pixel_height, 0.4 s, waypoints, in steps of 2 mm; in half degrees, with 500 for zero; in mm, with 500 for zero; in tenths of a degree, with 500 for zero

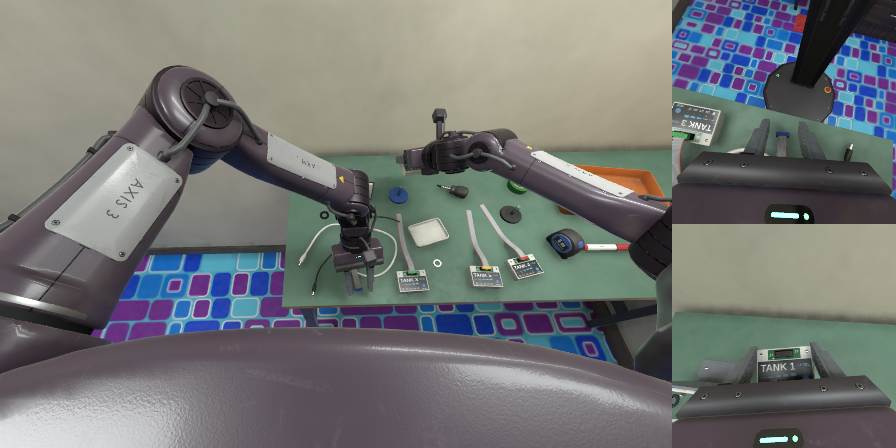R 215 586 544, -13 74 65, 98 0 19, 74. L 57 671 201, 10 83 -54, -98 0 -19, 40. Base. Camera 1514, 0 87 49, 100 0 0

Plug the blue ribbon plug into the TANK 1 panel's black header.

R428181493507444501490 L359286422 B500500500
